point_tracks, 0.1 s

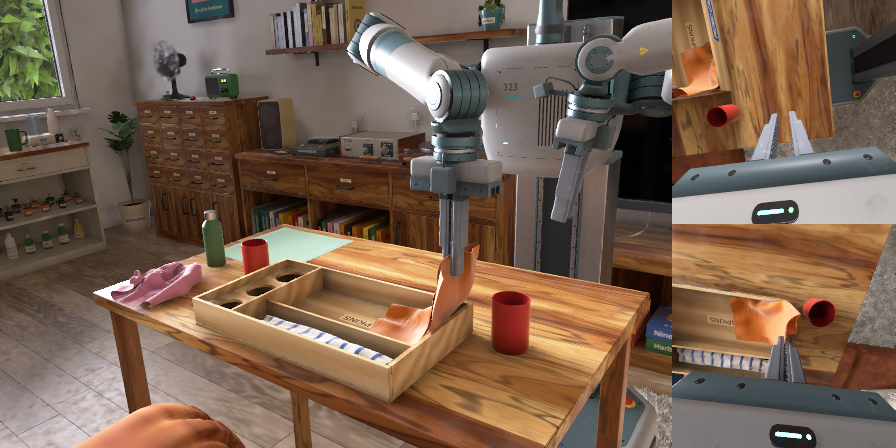R 181 65 869, 3 97 24, 77 14 -63, 2. L 394 -21 974, -7 92 39, 64 -26 72, 20. Base. Camera 460, -6 -96 -28
0: (453.7, 189.0, 0.839)
1: (445.5, 264.0, 0.876)
2: (458.4, 266.6, 0.862)
10: (578.7, 143.7, 0.927)
11: (565.8, 208.2, 0.989)
12: (557.7, 213.7, 0.960)
base: (0.000, 0.000, 0.000)

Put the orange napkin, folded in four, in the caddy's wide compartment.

0: (444.9, 193.1, 0.849)
1: (441.7, 268.1, 0.881)
2: (453.1, 269.9, 0.869)
10: (578.5, 143.7, 0.928)
11: (565.7, 208.2, 0.989)
12: (557.6, 213.8, 0.960)
